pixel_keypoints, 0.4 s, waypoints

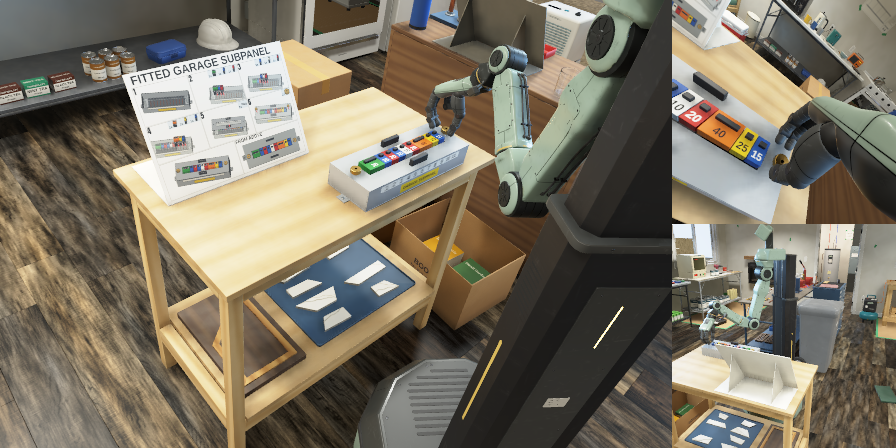R 295 -277 1466, -10 76 65, -66 -54 53, 36, tips 18 23 149, 31 78 150, 8 78 150, -13 51 68. Base. Camera 797, 10 -76 -64

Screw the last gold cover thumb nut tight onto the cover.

R606285513602349514590338511t502509498i500505500m500504500r500497510 B500500500
